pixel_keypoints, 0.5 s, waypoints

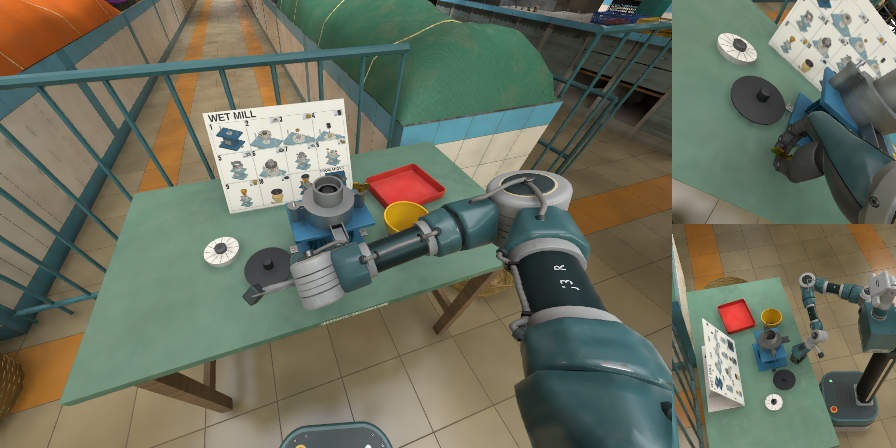R -73 147 583, 0 68 73, -30 -70 65, 8, tips 15 35 124, 23 56 125, 7 59 126, -10 43 56, -22 42 51. Base. Head -3 47. Camera 570, 0 -67 -74

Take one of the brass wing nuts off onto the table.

R464558538471604537468593528t500508498i500498499m499494497r500500500l500500500 B500500500 E500500
